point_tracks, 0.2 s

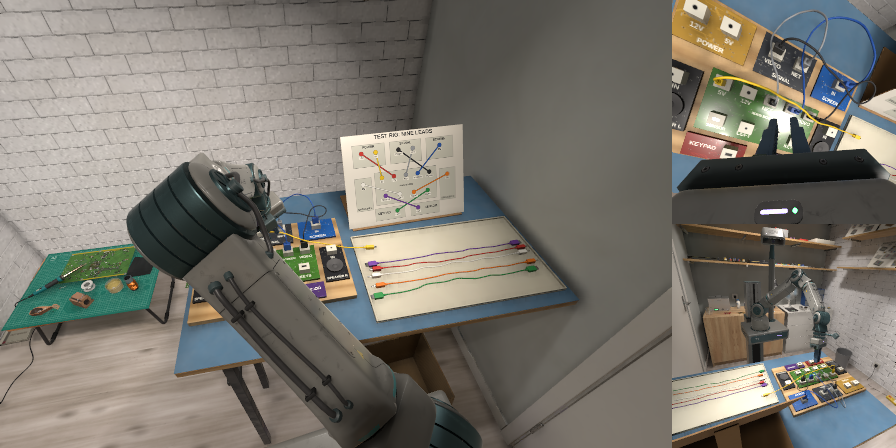R -174 23 862, 8 49 87, 76 -60 27, 17. Base. Head -16 43. Camera 1550, 0 -73 -68
0: (257.2, 207.7, 0.757)
1: (264.5, 235.7, 0.857)
2: (275.6, 227.4, 0.867)
base: (0.000, 0.000, 0.000)
head: (-0.281, 0.747)

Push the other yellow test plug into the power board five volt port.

0: (267.5, 203.0, 0.766)
1: (276.9, 233.8, 0.860)
2: (286.7, 224.4, 0.872)
